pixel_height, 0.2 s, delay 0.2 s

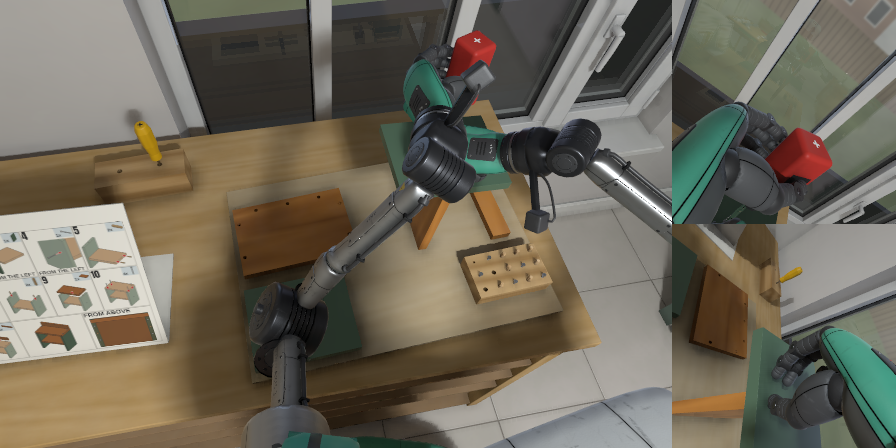R 188 631 462, -10 92 37, -97 -18 17, 16, tips 15 32 124, 24 62 125, 6 62 125, -10 40 66, -21 39 59. L 184 448 514, 70 28 66, 69 2 -73, 38, tips 18 -20 125, 22 -72 126, 4 -73 126, -14 -74 121, -27 -69 109. Base. Camera 880, 1 87 50, 100 -1 0

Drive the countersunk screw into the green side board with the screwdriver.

R441176243502500501503t503497501m500500501r500500500l500500500 L464060442500501500485t502484497i500509498m500504499r500502500l500500500 B500500500
